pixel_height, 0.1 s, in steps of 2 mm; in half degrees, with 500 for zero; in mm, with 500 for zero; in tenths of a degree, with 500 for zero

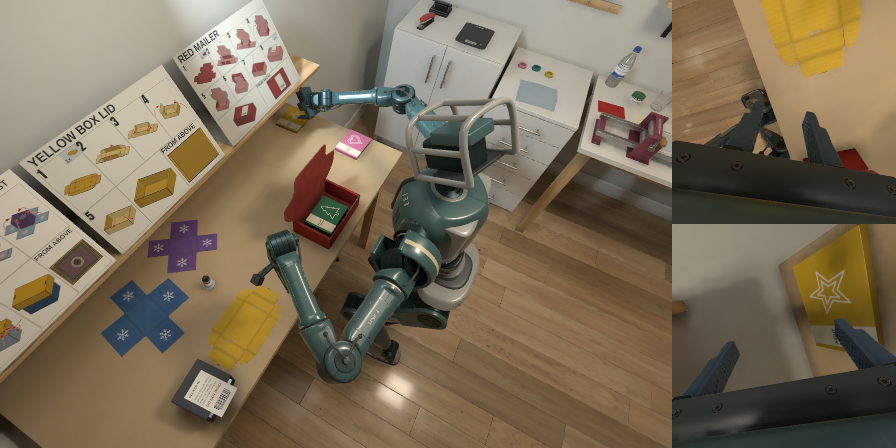R -116 1055 1308, -64 57 52, 44 82 -36, 110. L -86 985 446, 0 100 -1, -52 1 85, 45. Base. Camera 1957, 5 83 55, 100 -6 0

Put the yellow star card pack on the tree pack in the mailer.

R293104450 L285281486 B500500500
